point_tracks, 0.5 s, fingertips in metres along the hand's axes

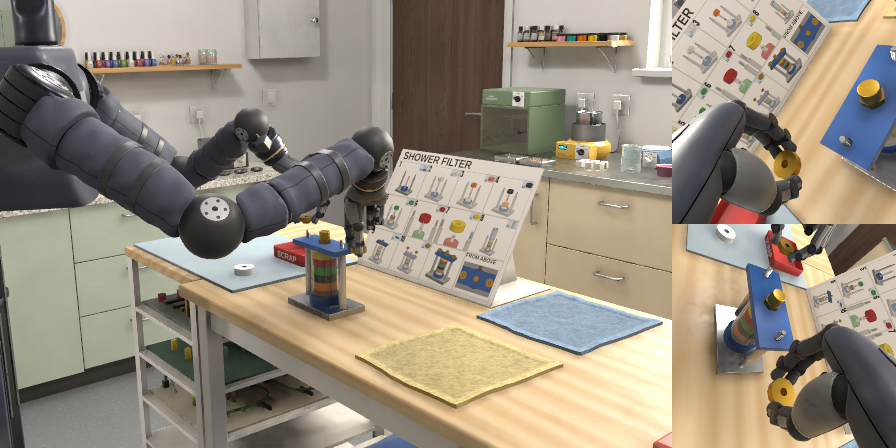R 37 42 1407, 1 97 23, -8 -23 97, 21, tips 13 28 124, 23 63 125, 6 66 125, -10 43 56, -22 42 51. L -65 -14 1619, 1 97 23, -99 5 -14, 21, tips 15 -30 124, 24 -66 125, 7 -67 125, -10 -43 56, -22 -42 51. Base. Camera 1370, -2 -97 -23
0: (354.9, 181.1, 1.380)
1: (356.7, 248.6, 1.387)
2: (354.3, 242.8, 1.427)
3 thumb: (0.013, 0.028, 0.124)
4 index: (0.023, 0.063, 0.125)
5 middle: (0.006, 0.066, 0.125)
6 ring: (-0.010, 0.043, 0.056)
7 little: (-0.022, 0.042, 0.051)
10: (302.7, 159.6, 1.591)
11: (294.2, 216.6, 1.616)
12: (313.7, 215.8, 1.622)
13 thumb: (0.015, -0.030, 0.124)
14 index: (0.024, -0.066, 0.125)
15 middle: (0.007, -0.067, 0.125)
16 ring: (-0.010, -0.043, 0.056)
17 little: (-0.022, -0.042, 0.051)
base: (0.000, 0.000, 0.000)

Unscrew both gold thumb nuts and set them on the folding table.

0: (360.2, 225.4, 1.374)
1: (360.5, 291.8, 1.389)
2: (360.6, 287.3, 1.414)
3 thumb: (0.013, 0.041, 0.121)
4 index: (0.023, 0.059, 0.124)
5 middle: (0.006, 0.057, 0.122)
7 little: (-0.021, 0.041, 0.052)
10: (301.6, 182.0, 1.643)
11: (296.9, 236.4, 1.672)
12: (308.7, 236.6, 1.669)
13 thumb: (0.016, -0.049, 0.118)
14 index: (0.022, -0.057, 0.123)
15 middle: (0.005, -0.056, 0.121)
16 ring: (-0.011, -0.044, 0.055)
